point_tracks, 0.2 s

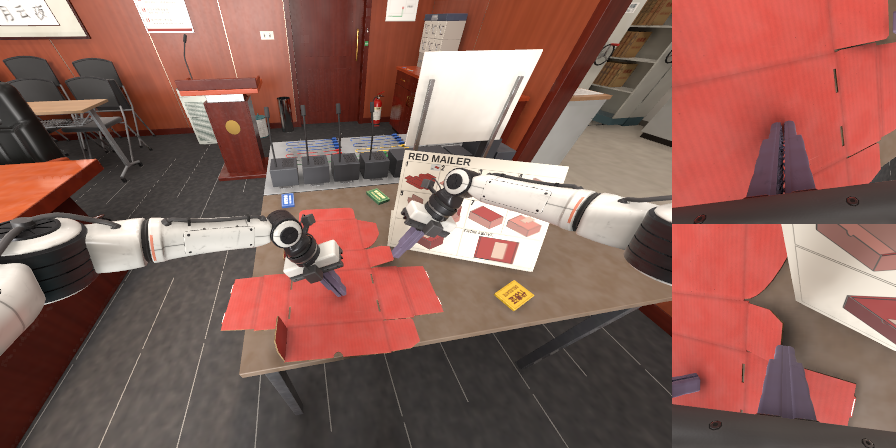R 181 84 661, -40 68 61, 92 28 29, 0. L 11 176 597, 44 65 62, 90 -34 -28, 3. Base. Head -4 42. Camera 551, 0 -74 -67
0: (422.2, 224.0, 0.588)
1: (393.3, 250.6, 0.658)
2: (399.0, 252.3, 0.664)
10: (317.1, 265.2, 0.522)
11: (343.1, 288.0, 0.593)
12: (335.3, 290.3, 0.600)
base: (0.000, 0.000, 0.000)
head: (-0.071, 0.739)

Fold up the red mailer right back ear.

0: (421.9, 223.8, 0.587)
1: (392.9, 250.5, 0.658)
2: (398.7, 252.2, 0.664)
10: (316.0, 266.8, 0.525)
11: (342.3, 289.3, 0.596)
12: (333.9, 291.7, 0.603)
